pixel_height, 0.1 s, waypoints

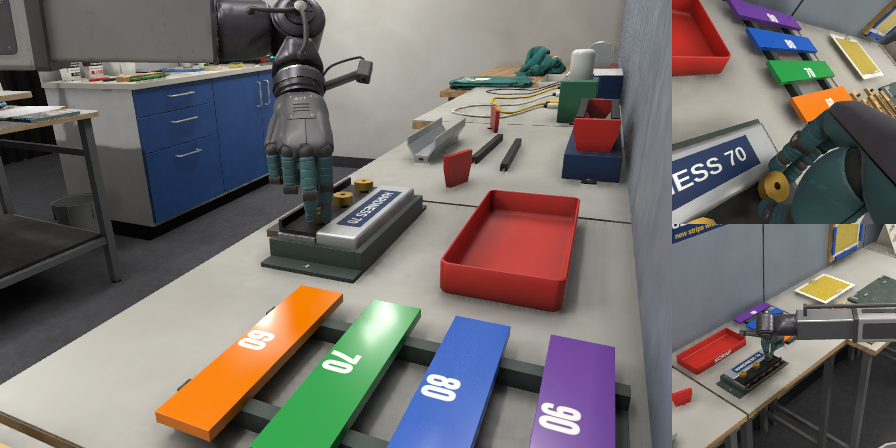R -29 202 605, 0 100 0, 6 0 -100, 23, tips 15 27 122, 24 65 123, 6 65 123, -9 31 78, -18 32 70. Base. Camera 262, -1 35 94, 100 4 0

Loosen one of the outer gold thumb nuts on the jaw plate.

R318206060500500500482t501519494i499490498m500493497r500499496l502499496 B500500500
